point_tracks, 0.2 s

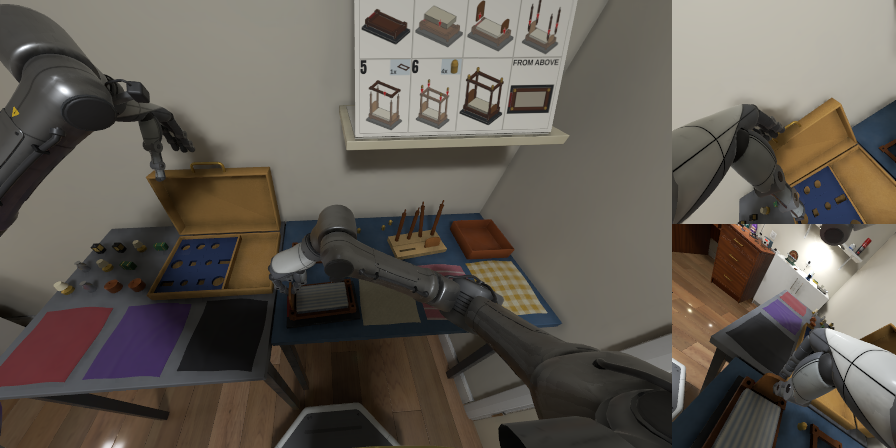R -117 167 580, -6 71 70, -99 3 -12, 0, tips 17 42 134, 18 58 135, 7 48 68, -11 47 60. L -357 -143 507, 0 71 71, 7 71 -71, 104, tips 9 10 133, 25 -112 135, 7 -113 135, -11 -113 131. Base. Head -4 45. Camera 630, 0 -70 -71
0: (284.8, 260.8, 0.496)
1: (293.0, 288.3, 0.581)
2: (285.1, 288.8, 0.579)
3: (0.017, 0.042, 0.134)
4: (0.018, 0.058, 0.135)
5: (0.007, 0.048, 0.068)
6: (-0.011, 0.047, 0.060)
10: (142.7, 100.0, 0.422)
11: (162.0, 174.0, 0.463)
12: (185.8, 145.7, 0.550)
13: (0.009, 0.010, 0.133)
14: (0.025, -0.112, 0.135)
15: (0.007, -0.113, 0.135)
16: (-0.011, -0.113, 0.131)
base: (0.000, 0.000, 0.000)
head: (-0.069, 0.785)

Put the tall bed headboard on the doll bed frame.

0: (285.0, 261.7, 0.498)
1: (293.3, 288.9, 0.583)
2: (285.2, 289.4, 0.581)
3: (0.018, 0.062, 0.126)
4: (0.021, 0.041, 0.127)
6: (-0.011, 0.046, 0.060)
10: (142.7, 99.9, 0.422)
11: (161.9, 173.9, 0.463)
12: (185.8, 145.7, 0.550)
